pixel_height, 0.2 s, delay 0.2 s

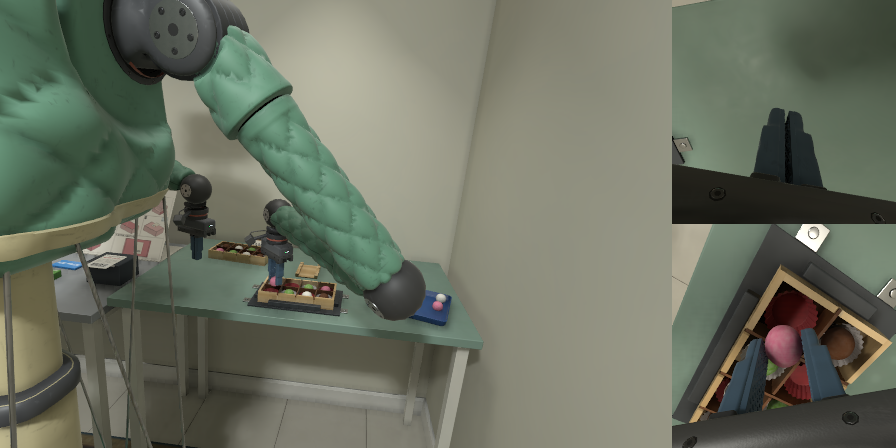R -148 467 1045, 0 100 0, -66 0 75, 29. L -397 419 1065, 0 100 0, -90 0 44, 2. Base. Camera 541, 2 26 97, 100 -9 0

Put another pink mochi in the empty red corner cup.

R271278073500500500498 L196254122500500500504 B500500500
